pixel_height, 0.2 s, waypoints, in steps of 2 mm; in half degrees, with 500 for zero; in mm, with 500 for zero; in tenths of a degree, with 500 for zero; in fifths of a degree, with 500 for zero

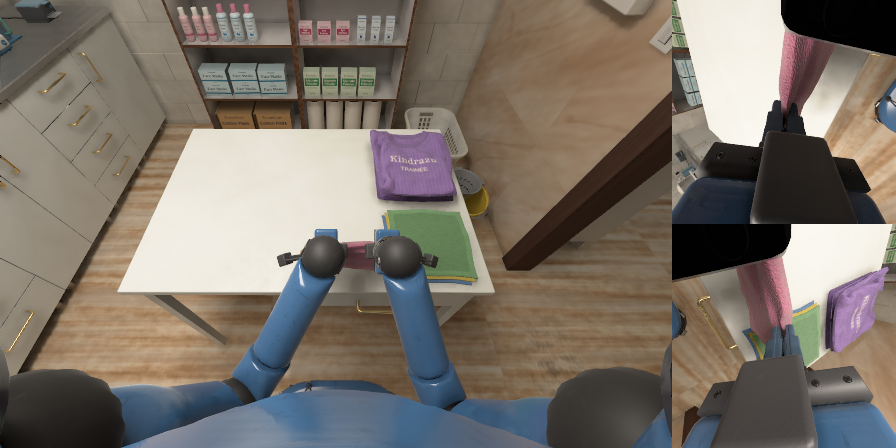R 113 621 362, 1 83 56, 1 -56 83, 7. L -19 622 364, 1 82 57, 0 57 -82, 10. Base. Head 0 55. Camera 1582, 0 82 58, 100 0 0

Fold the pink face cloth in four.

R380247480500500500499 L328246480500500501496 B501499500
